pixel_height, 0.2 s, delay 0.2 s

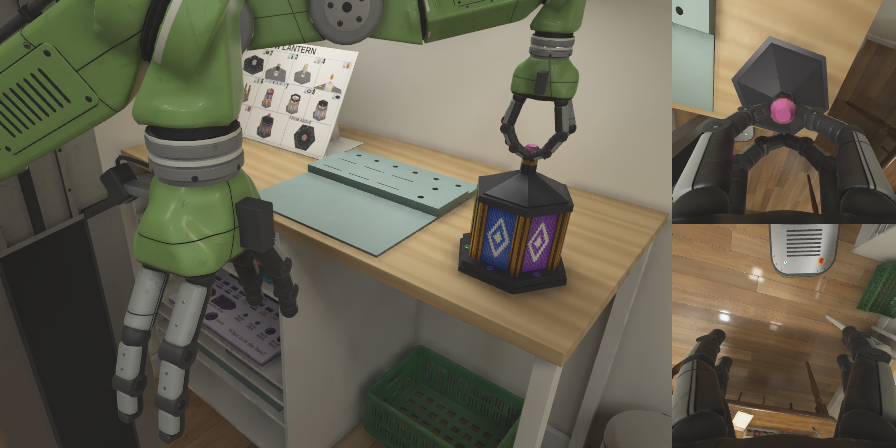R -89 276 319, 0 100 0, 45 0 89, 126, tips 18 -74 147, 18 74 147, -18 74 147, -18 -74 147. L 316 283 795, 0 100 0, 89 0 -46, 22, tips 18 18 146, 18 -21 146, -18 -4 140, -18 5 141. Base. Camera 501, 0 46 89, 100 -1 0

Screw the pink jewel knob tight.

R219346225500500500500 L521150217500602501485t500464479i500549467m500530479r500469478 B500500500
